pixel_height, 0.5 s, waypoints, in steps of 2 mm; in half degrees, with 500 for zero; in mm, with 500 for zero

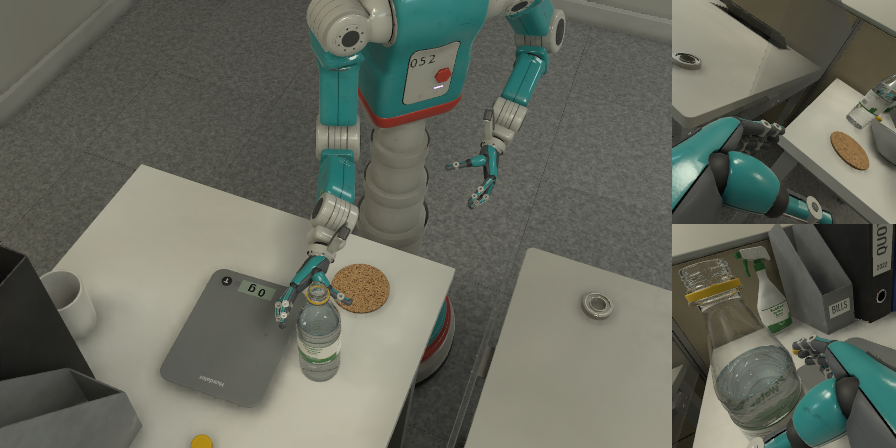R -24 871 545, 34 34 -88, -93 0 -36, 63, tips 10 -20 74, 14 81 75, 3 81 75, -8 81 74, -19 77 61. L 223 906 838, -88 25 -39, -45 -21 87, 63, tips 10 8 81, 14 -69 82, 3 -70 83, -8 -70 80, -19 -69 68. Camera 1732, 0 77 64, 100 0 0

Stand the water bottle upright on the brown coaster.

R316327430t501501501i500500500m500500501r500500500l500501498 L460183413500500500500
